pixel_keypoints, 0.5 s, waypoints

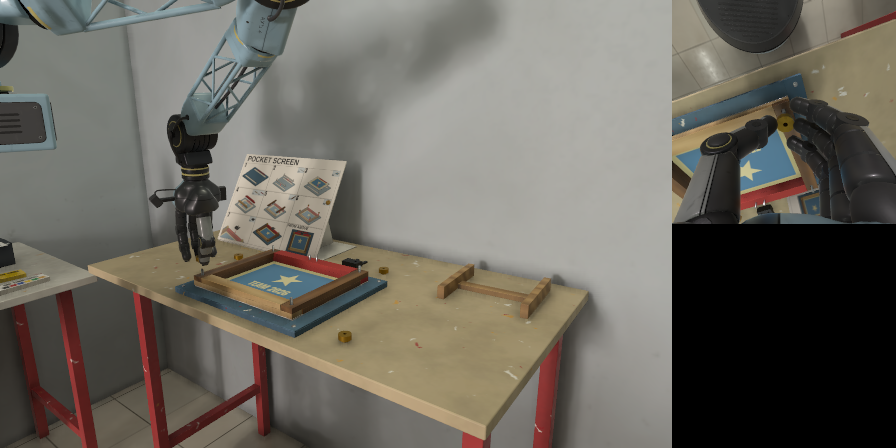R -313 66 1131, -2 95 32, -49 -28 82, 20, tips 0 -21 176, 30 16 177, 0 23 179, -30 16 177. Camera 433, -2 -97 -25

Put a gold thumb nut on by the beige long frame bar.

R362470502367546507364541496t500504499i500500500m500492497r500500500
